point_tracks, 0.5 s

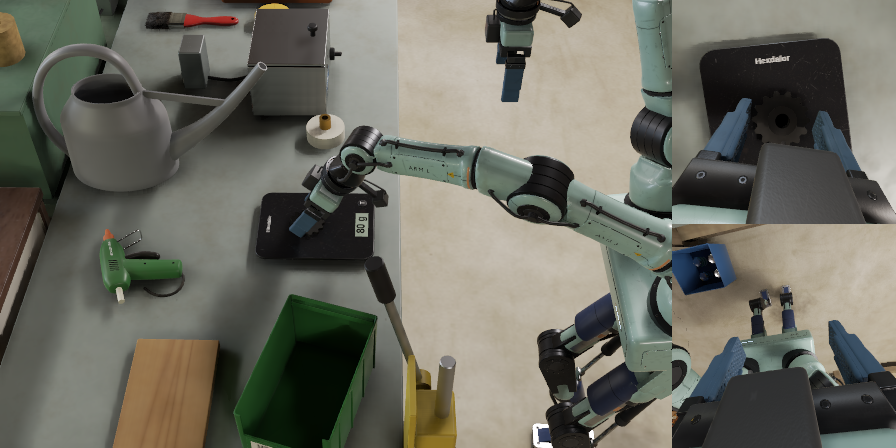R 294 -254 1549, 2 68 73, 4 -73 68, 94. L -55 -18 1686, -46 47 75, 34 -69 64, 70. Camera 1262, -2 -68 -73
0: (515.1, 15.3, 1.462)
1: (509.6, 95.9, 1.511)
2: (503.5, 54.8, 1.588)
10: (334.5, 180.6, 1.596)
11: (313.8, 197.0, 1.715)
12: (296.6, 230.1, 1.658)

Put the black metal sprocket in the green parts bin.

0: (515.1, 15.3, 1.462)
1: (509.6, 95.9, 1.511)
2: (503.6, 54.8, 1.588)
10: (334.1, 181.1, 1.597)
11: (310.1, 203.6, 1.705)
12: (299.5, 223.9, 1.670)
